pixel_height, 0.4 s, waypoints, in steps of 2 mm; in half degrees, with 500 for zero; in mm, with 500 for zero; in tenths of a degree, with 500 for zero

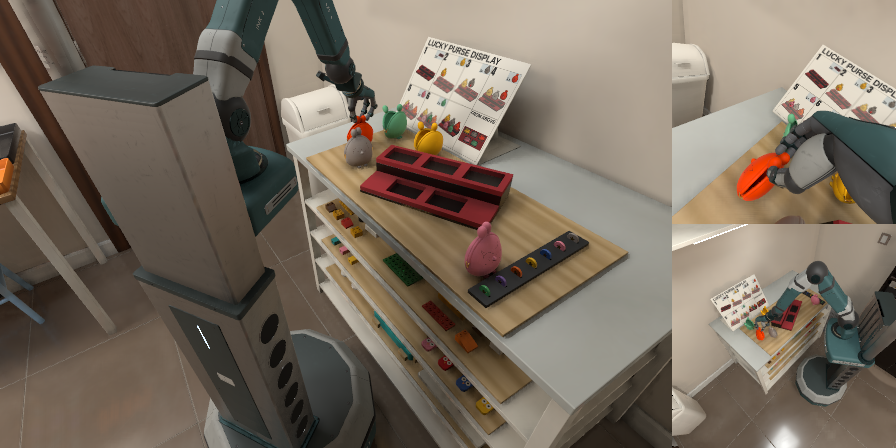R 28 518 1150, -15 97 19, 75 -2 66, 22, tips 17 30 123, 21 64 124, 3 71 126. Base. Camera 1440, -6 63 77, 100 9 0

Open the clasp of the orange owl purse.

R358116461500501500480t501526491i499487496m501482493 B500500500
